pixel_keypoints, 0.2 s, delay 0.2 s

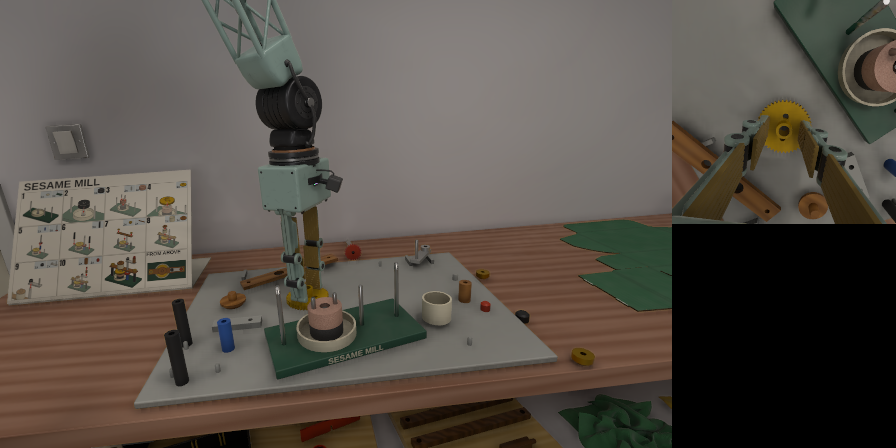R -59 117 722, 6 95 30, -43 30 -85, 46. Base. Camera 372, -6 -95 -30

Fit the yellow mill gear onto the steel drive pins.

R465501498475580484465594516 B500500500
